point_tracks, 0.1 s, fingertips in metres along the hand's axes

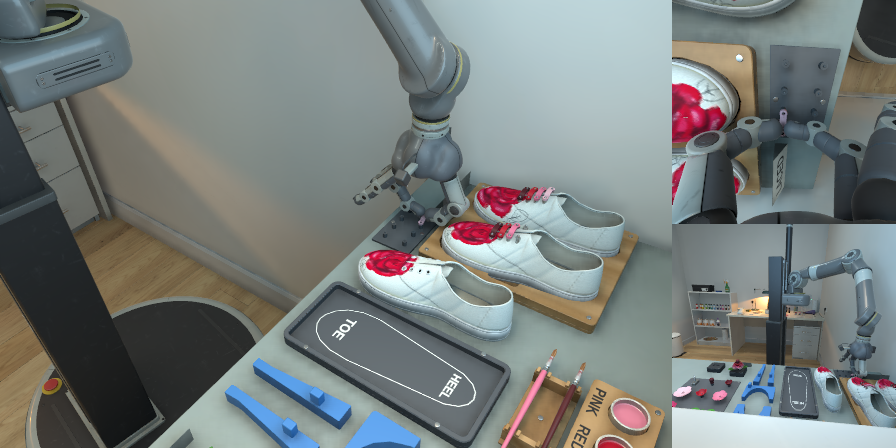R 159 -14 990, 5 77 63, -80 -35 49, 1, tips 0 -14 158, 30 121 160, 0 10 160, -30 123 158. Base. Camera 645, -5 -77 -63
0: (427.1, 158.3, 0.914)
1: (428.5, 216.9, 0.985)
2: (418.3, 213.0, 0.995)
3 thumb: (0.000, -0.014, 0.158)
4 index: (0.030, 0.121, 0.160)
5 middle: (0.000, 0.010, 0.160)
6 ring: (-0.030, 0.123, 0.158)
base: (0.000, 0.000, 0.000)

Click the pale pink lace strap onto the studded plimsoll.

0: (427.0, 155.3, 0.911)
1: (428.6, 214.3, 0.981)
2: (418.8, 210.5, 0.991)
3 thumb: (0.000, -0.011, 0.156)
4 index: (0.030, 0.115, 0.165)
5 middle: (0.000, 0.005, 0.158)
6 ring: (-0.030, 0.116, 0.164)
base: (0.000, 0.000, -0.001)
